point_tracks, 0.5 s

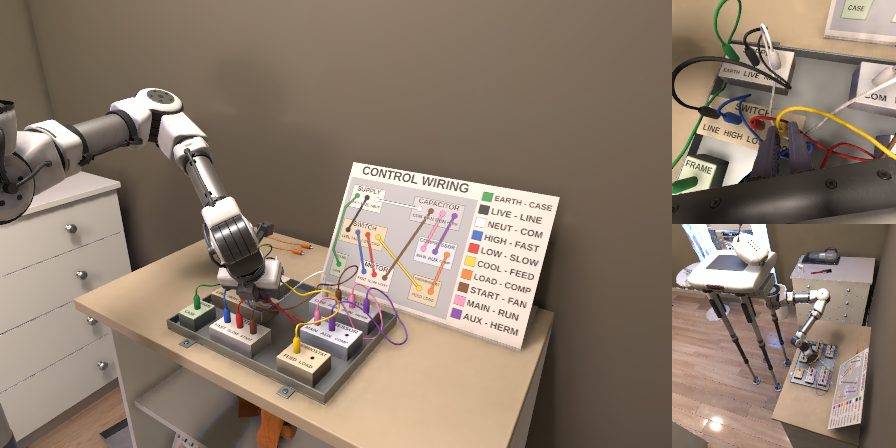R -152 147 947, 6 54 84, 99 5 -11, 12. Base. Camera 560, 1 -92 -39
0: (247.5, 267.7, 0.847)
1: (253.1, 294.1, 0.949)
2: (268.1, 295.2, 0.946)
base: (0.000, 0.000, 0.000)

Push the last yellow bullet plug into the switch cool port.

0: (247.0, 279.0, 0.843)
1: (256.3, 299.3, 0.951)
2: (265.8, 300.0, 0.949)
